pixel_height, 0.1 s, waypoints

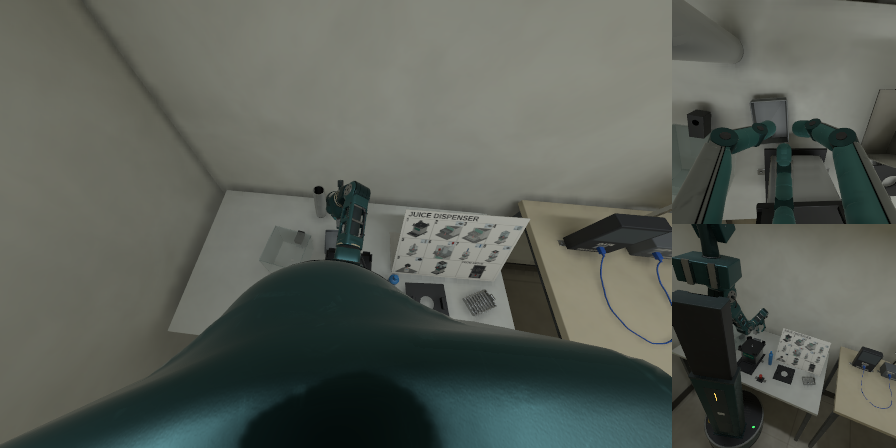R 17 788 443, 5 100 1, 83 -4 -56, 24, tips 0 -20 153, 18 10 152, -18 10 152. Base. Camera 930, 0 88 47, 100 0 0

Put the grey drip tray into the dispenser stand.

R330226118501527502501i500500500m500500500 B500500500
